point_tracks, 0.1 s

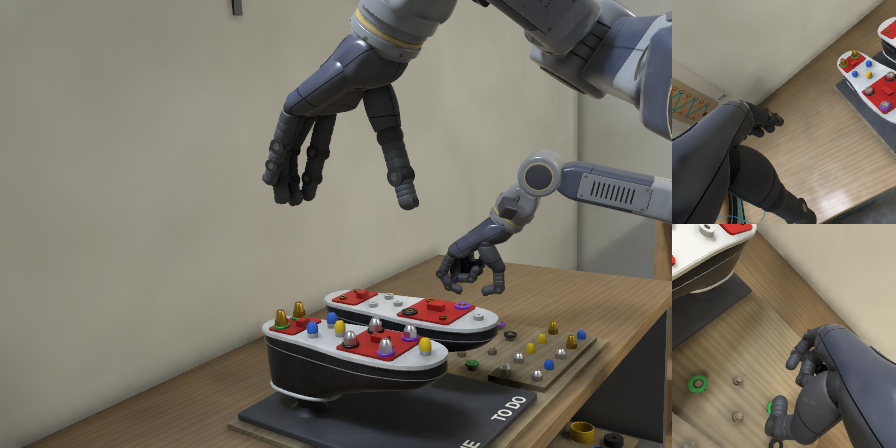R 229 122 1185, 7 98 19, -88 -3 47, 19, tips 16 23 107, 17 71 108, 6 44 74, -10 41 66, -22 39 60. L 14 -28 627, 7 98 20, 77 8 -64, 96, tips 15 12 123, 21 -106 124, 4 -106 125, -13 -107 122, -28 -104 102. Base. Camera 482, -6 -98 -20
0: (469.2, 225.5, 1.162)
1: (482.9, 296.4, 1.176)
2: (460.3, 294.5, 1.194)
3: (0.016, 0.023, 0.107)
4: (0.017, 0.071, 0.108)
5: (0.006, 0.044, 0.074)
6: (-0.010, 0.041, 0.066)
7: (-0.022, 0.039, 0.060)
10: (342.4, 52.7, 0.603)
11: (405.3, 194.9, 0.590)
12: (302.9, 188.3, 0.664)
13: (0.015, 0.012, 0.123)
14: (0.021, -0.106, 0.124)
15: (0.004, -0.106, 0.125)
16: (-0.013, -0.107, 0.122)
17: (-0.028, -0.104, 0.102)
base: (0.000, 0.000, 0.000)

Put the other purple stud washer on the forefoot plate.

0: (481.8, 234.4, 1.207)
1: (494.7, 302.3, 1.222)
2: (472.8, 300.4, 1.240)
3: (0.016, 0.023, 0.106)
5: (0.006, 0.044, 0.073)
6: (-0.010, 0.041, 0.065)
7: (-0.021, 0.039, 0.060)
10: (342.6, 52.9, 0.602)
11: (405.4, 195.1, 0.590)
12: (302.9, 188.4, 0.664)
